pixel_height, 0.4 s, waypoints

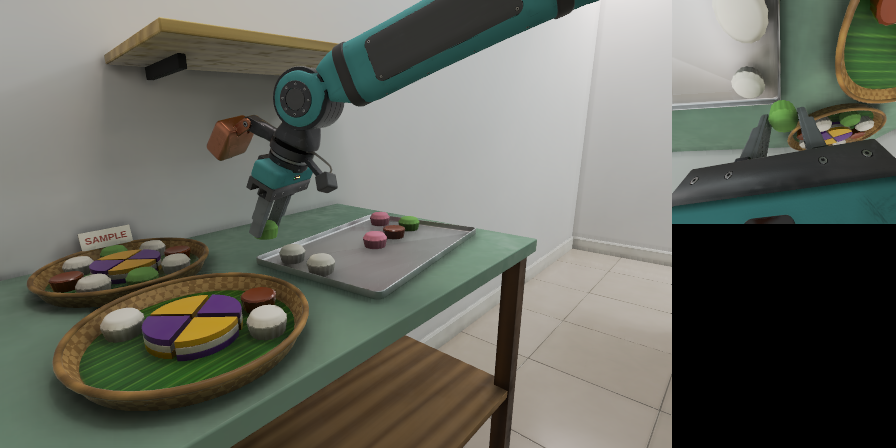R -127 161 621, -41 89 21, -44 1 -90, 38. Camera 241, -1 25 97, 100 4 0

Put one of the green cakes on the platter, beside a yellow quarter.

R180258070499495500498
